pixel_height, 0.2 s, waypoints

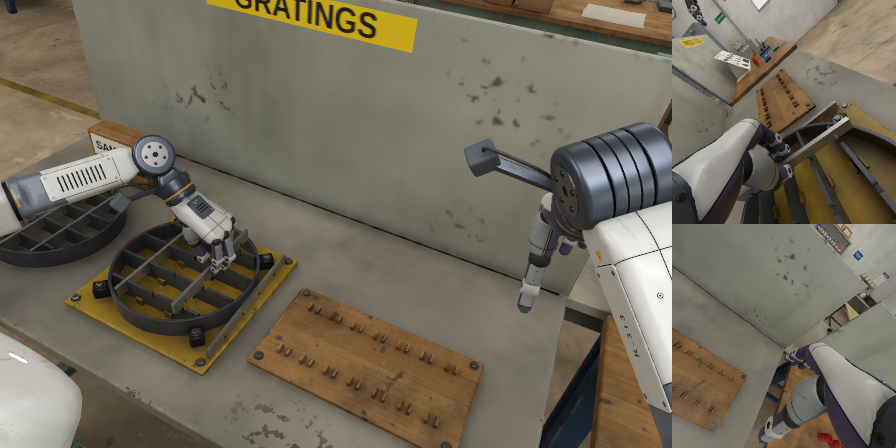R 263 398 428, 0 100 0, 45 0 89, 96, tips 15 -12 123, 21 106 124, 4 106 125, -13 107 122, -28 104 102. L -183 664 679, 7 100 -3, -89 8 45, 1, tips 15 -39 124, 22 -54 125, 6 -54 125, -10 -42 56, -22 -42 51. Camera 734, 4 63 78, 100 -7 0

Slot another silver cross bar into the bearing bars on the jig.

R534269336 L212264072500500501499t502480491i498511495m499509495r500501501l501500501
